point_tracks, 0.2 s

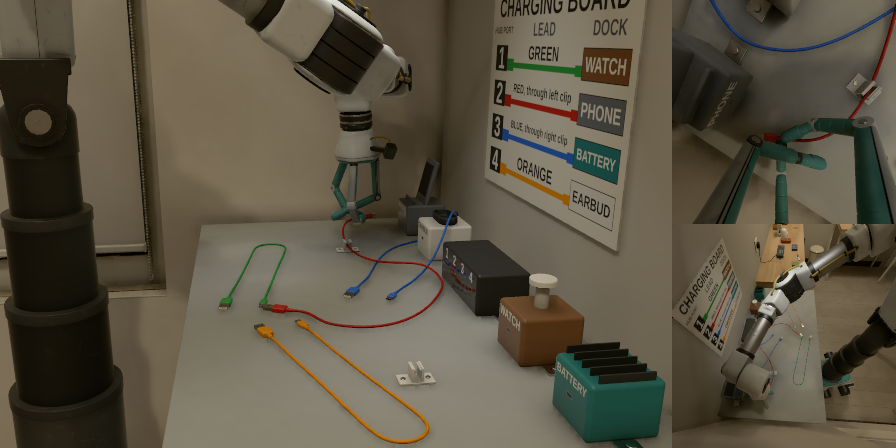R 50 16 1296, 7 94 33, -97 14 -21, 30, tips 0 53 154, 6 -1 163, -5 -1 162. Base. Camera 362, 0 -96 -27
0: (357.8, 171.1, 1.256)
1: (373.6, 229.7, 1.301)
2: (348.7, 233.4, 1.290)
3: (0.000, 0.053, 0.154)
4: (0.006, -0.001, 0.163)
5: (-0.005, -0.001, 0.162)
base: (0.000, 0.000, 0.000)

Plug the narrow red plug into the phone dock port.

0: (364.5, 169.9, 1.252)
1: (382.6, 229.7, 1.291)
2: (351.3, 231.3, 1.292)
3: (0.000, 0.052, 0.155)
4: (-0.013, -0.003, 0.151)
5: (0.014, -0.002, 0.151)
